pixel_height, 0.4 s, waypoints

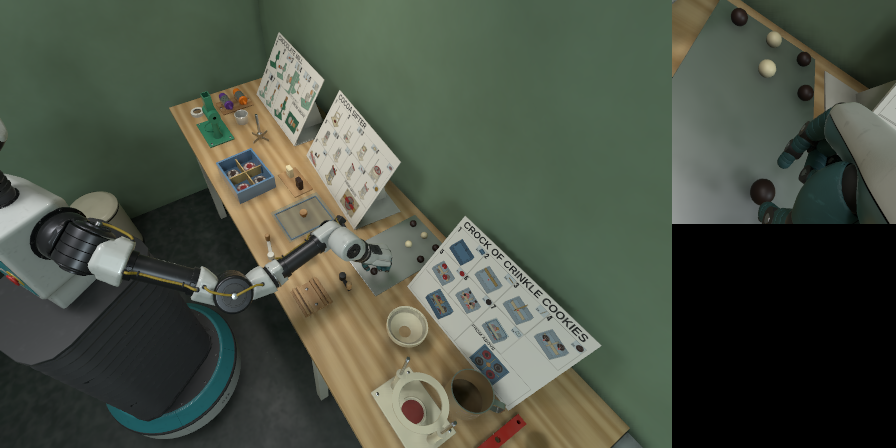R 125 1024 608, 2 100 1, 94 -2 33, 20, tips 15 22 124, 16 71 125, 6 43 75, -10 40 67, -22 39 60. Base. Camera 1072, 0 80 60, 100 0 0

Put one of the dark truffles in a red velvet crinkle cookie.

R373268024500500499500t500500500i500500500m500500500r500500500l500501500 B500500500
